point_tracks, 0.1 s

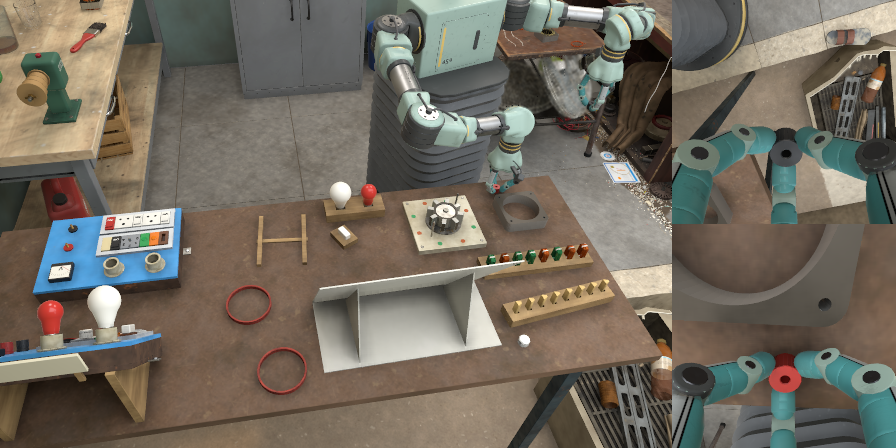R 481 -112 1590, -1 68 73, -95 -23 21, 17, tips 0 -16 146, 15 9 146, -15 8 146. L 758 -357 1573, -1 68 73, 92 -29 27, 16, tips 0 18 146, 14 -7 146, -13 -7 147. Base. Camera 1903, 1 -68 -73
0: (505.3, 154.6, 1.502)
1: (501.9, 187.1, 1.586)
2: (489.3, 184.4, 1.594)
3: (0.000, -0.016, 0.146)
4: (0.015, 0.009, 0.146)
5: (-0.015, 0.008, 0.146)
10: (606.3, 65.9, 1.485)
11: (595.8, 100.9, 1.578)
12: (586.1, 103.6, 1.568)
13: (0.000, 0.018, 0.146)
14: (0.014, -0.007, 0.146)
15: (-0.013, -0.007, 0.147)
base: (0.000, 0.000, 0.000)

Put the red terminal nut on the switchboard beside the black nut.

0: (507.2, 147.6, 1.484)
1: (501.0, 179.9, 1.571)
2: (493.4, 179.1, 1.573)
3: (0.000, -0.009, 0.144)
4: (0.005, 0.003, 0.141)
5: (-0.007, 0.004, 0.142)
10: (606.3, 65.8, 1.485)
11: (593.8, 101.4, 1.576)
12: (588.1, 103.0, 1.570)
13: (0.000, 0.005, 0.141)
14: (0.003, 0.001, 0.139)
15: (-0.001, 0.002, 0.140)
